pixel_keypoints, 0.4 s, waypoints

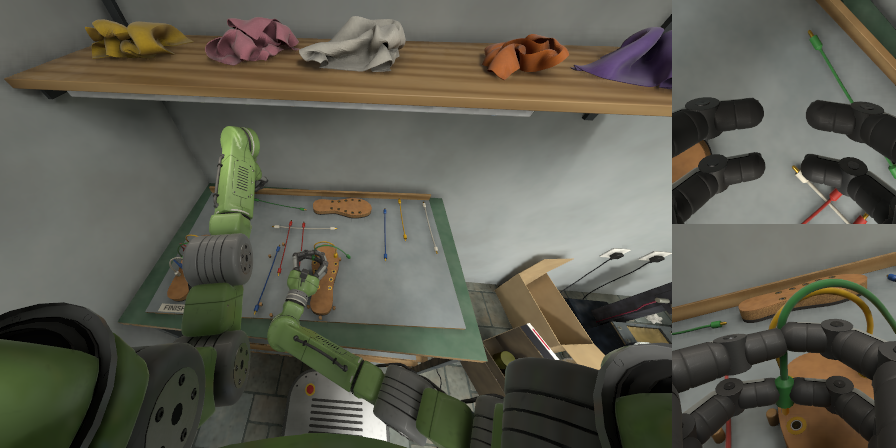R -70 94 737, 25 -72 65, 95 30 -3, 0, tips 16 -5 129, 18 5 131, -18 10 130, -18 -10 130. L -311 -122 792, -28 32 91, 75 -52 41, 22, tips 18 19 130, 18 -19 130, -18 -19 131, -18 18 130. Base. Camera 726, 0 -62 -78

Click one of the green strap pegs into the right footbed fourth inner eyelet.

R465592512474542509480543506t503526476i500461458m500462463r500538462 L409421500418442503405452497t500500500i500500500m500500500r500500500 B500500500
